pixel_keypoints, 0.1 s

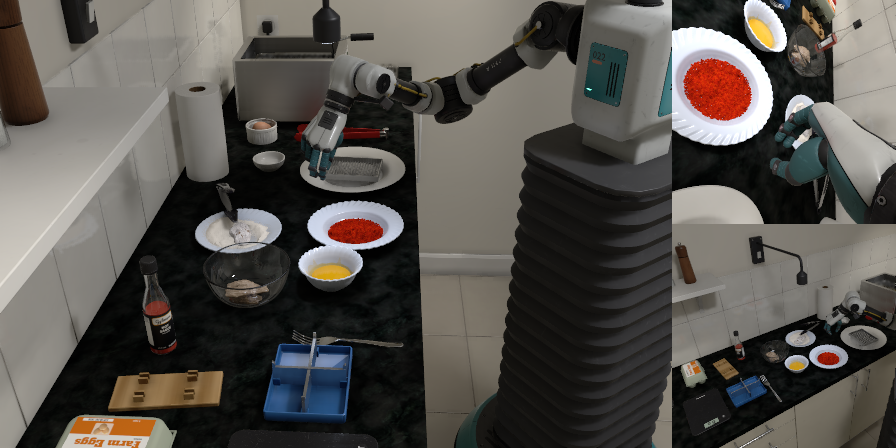R -29 -124 1621, -15 74 66, -42 55 -72, 23, tips 15 28 124, 24 66 125, 6 65 126, -10 40 65, -22 39 60. Base. Camera 818, -3 -87 -50

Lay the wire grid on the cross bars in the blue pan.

R494353499490409501481426498t500500499m500500500l500500500 B476493464
